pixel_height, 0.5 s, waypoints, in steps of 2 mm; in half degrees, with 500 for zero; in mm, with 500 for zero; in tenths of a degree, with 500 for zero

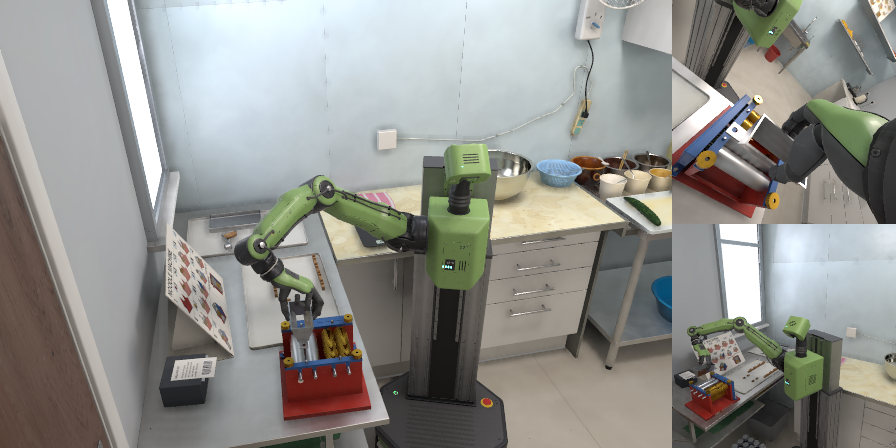R -121 890 1116, 3 98 -20, 99 0 15, 48, tips 15 15 124, 24 77 126, 6 79 126, -11 43 56. Base. Camera 1973, -2 49 87, 100 3 0

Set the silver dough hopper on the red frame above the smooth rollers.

R299313542500501500486t500513499i500492499m500493498r500500500 B500500504
